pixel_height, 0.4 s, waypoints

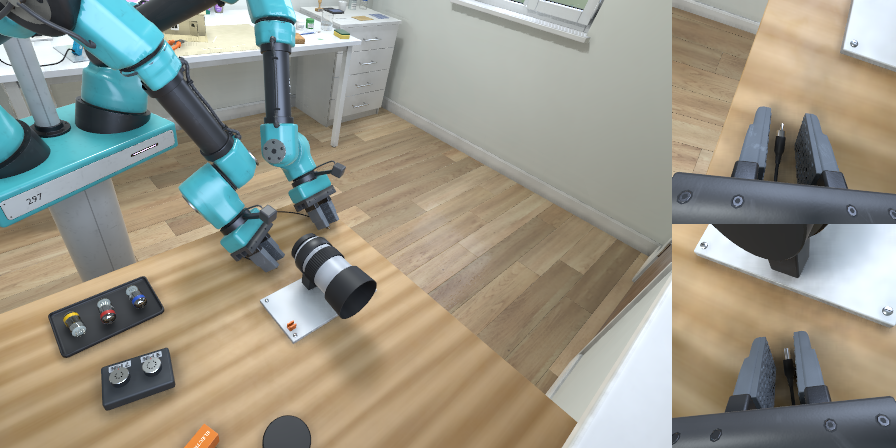R -59 577 550, 70 68 -22, -30 0 -95, 20. L 53 577 695, 55 68 -49, -66 0 -75, 25. Camera 599, 8 64 76, 99 -13 0

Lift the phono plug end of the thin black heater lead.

R271261019500501500480 L326220021500499500475
